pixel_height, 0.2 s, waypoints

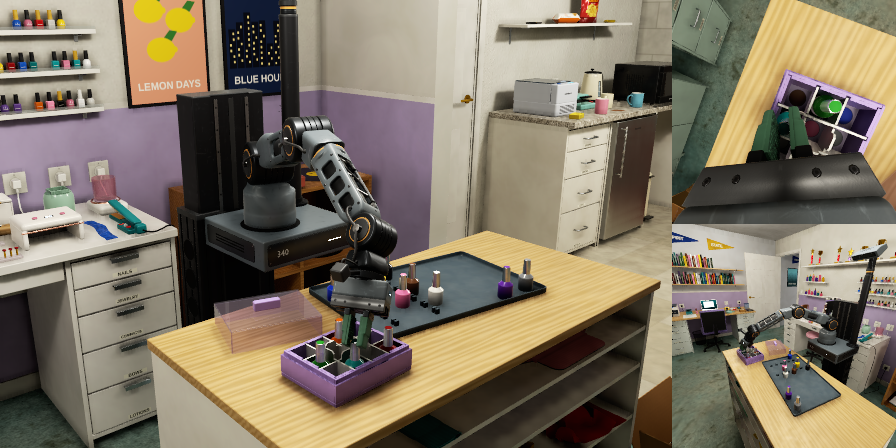R 30 531 1032, -17 82 -55, -95 0 30, 15. Base. Camera 622, 0 30 95, 100 0 0

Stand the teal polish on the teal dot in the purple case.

R354341087500500500511 B500500500
